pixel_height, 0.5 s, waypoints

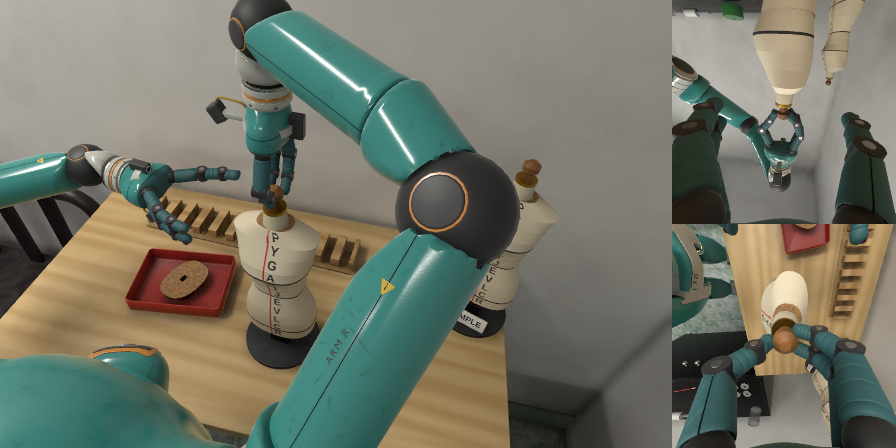R -70 435 505, 0 100 1, 22 0 98, 18, tips 0 -18 145, 12 17 146, -12 16 146. L -182 497 547, 94 0 -35, 35 -1 94, 126, tips 0 75 146, 12 -74 147, -12 -74 146. Base. Camera 834, 3 70 71, 100 -5 0

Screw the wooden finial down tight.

R271191399500625501485t500524488i500480492m500479492 L207200337500500500499t500500500i500500500m500500500
